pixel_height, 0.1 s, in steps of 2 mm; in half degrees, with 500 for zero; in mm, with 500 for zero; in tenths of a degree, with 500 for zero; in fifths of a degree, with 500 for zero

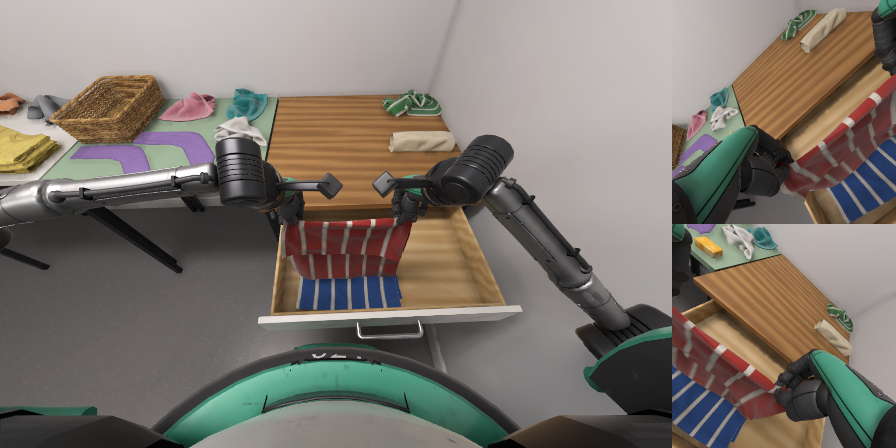R 140 388 279, 1 99 -13, -11 13 99, 0, tips 19 46 122, 23 58 126, 5 51 124, -12 48 122, -27 50 109. L -88 387 273, -1 99 -13, -7 -13 -99, 0, tips 12 -49 121, 24 -54 125, 2 -56 127, -13 -48 122, -28 -50 109. Base. Head 0 52. Camera 1349, 0 82 57, 100 0 0

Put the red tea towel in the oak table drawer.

R399214477504500501500t501525486i496477490m500493496r500500500l500500500 L295216477504500500500t507476486i495519491m502512494r500500500l500500500 B500500500
